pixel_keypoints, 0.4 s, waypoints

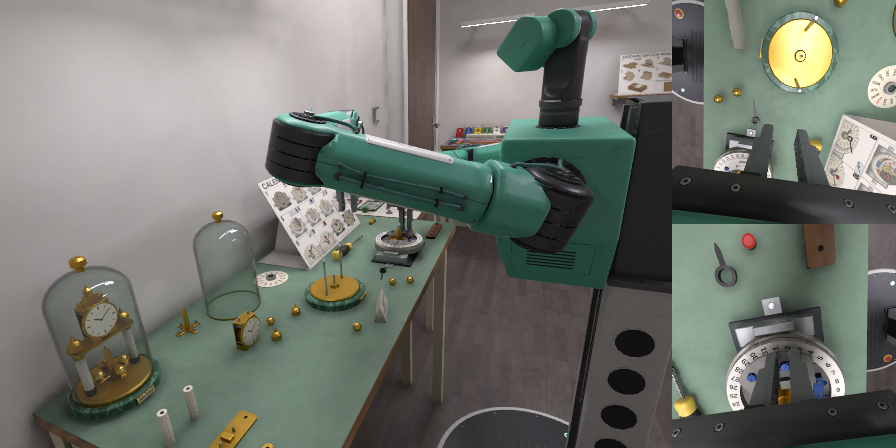R 229 9 1289, 8 94 34, 90 8 -42, 12. L 31 -45 1028, 8 94 34, -91 -7 42, 24. Base. Camera 1383, -7 -94 -34

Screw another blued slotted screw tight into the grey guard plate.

R566452489563505487569506490 L510405502505471502520474502 B499500499
